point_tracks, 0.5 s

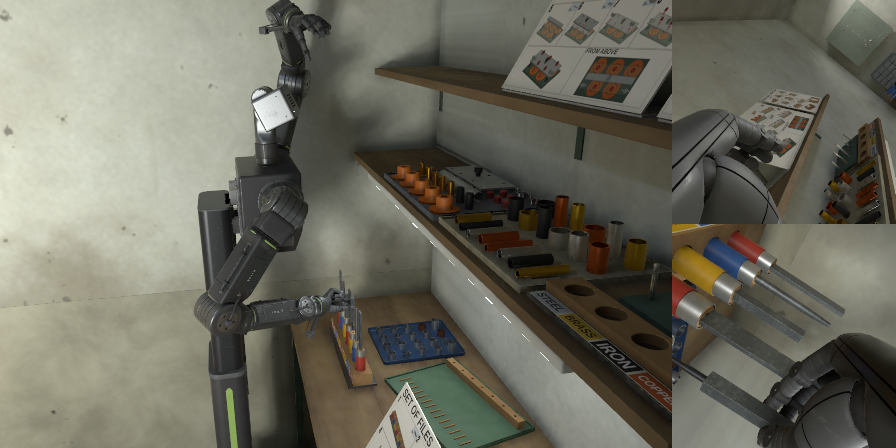R 47 257 1770, 96 14 23, -18 -30 94, 6, tips 13 29 105, 20 48 106, 6 48 106, -8 36 47, -18 35 43. L -57 -455 1447, 41 89 -18, -33 33 88, 81, tips 13 10 103, 18 -89 104, 3 -90 105, -11 -90 102, -24 -88 86. Base. Camera 1816, -2 -95 -32
0: (312.6, 301.0, 1.742)
1: (350.8, 306.8, 1.757)
2: (349.1, 303.2, 1.782)
3: (0.013, 0.029, 0.105)
4: (0.020, 0.048, 0.106)
5: (0.006, 0.048, 0.106)
6: (-0.008, 0.036, 0.047)
7: (-0.018, 0.035, 0.043)
10: (293.9, 6.8, 1.469)
11: (307.1, 57.0, 1.492)
12: (318.6, 32.9, 1.403)
13: (0.013, 0.010, 0.103)
14: (0.018, -0.089, 0.104)
15: (0.003, -0.090, 0.105)
16: (-0.011, -0.090, 0.102)
17: (-0.024, -0.088, 0.086)
base: (0.000, 0.000, 0.000)

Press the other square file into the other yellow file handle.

0: (312.7, 303.6, 1.747)
1: (350.6, 309.0, 1.764)
2: (349.3, 306.2, 1.783)
3: (0.016, 0.048, 0.098)
4: (0.018, 0.038, 0.102)
5: (0.005, 0.038, 0.102)
7: (-0.018, 0.036, 0.043)
10: (294.0, 6.8, 1.469)
11: (307.2, 56.9, 1.492)
12: (318.7, 32.9, 1.403)
